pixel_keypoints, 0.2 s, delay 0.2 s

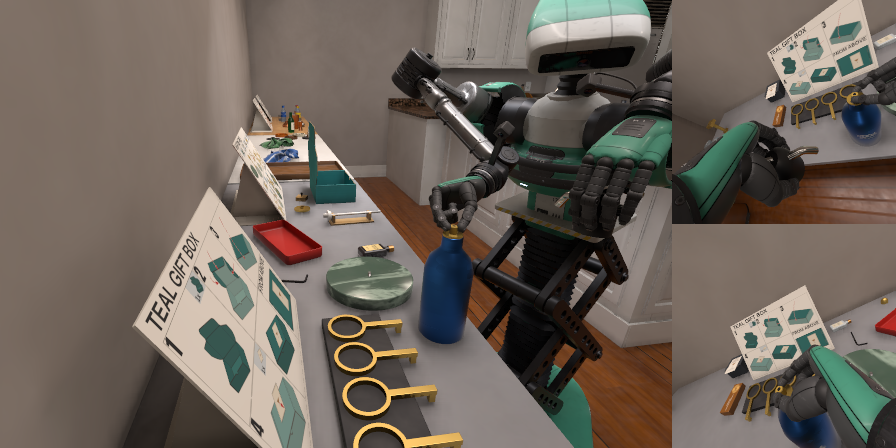R 204 2 649, -17 72 -67, -98 -7 17, 2, tips 15 35 124, 16 58 125, 7 45 63, -10 42 57, -22 41 52. L 362 -14 524, 0 93 36, 84 -19 51, 39, tips 15 -21 124, 22 -74 125, 4 -75 126, -12 -68 122, -28 -69 109. Base. Camera 1256, 1 -93 -37

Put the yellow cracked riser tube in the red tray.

R616394474624457471614456469t501514495i502487496m500500500r500500500l500501499 L778352500762480493748488508t502468490i498520495m500514496r500500500l500500500 B500500500
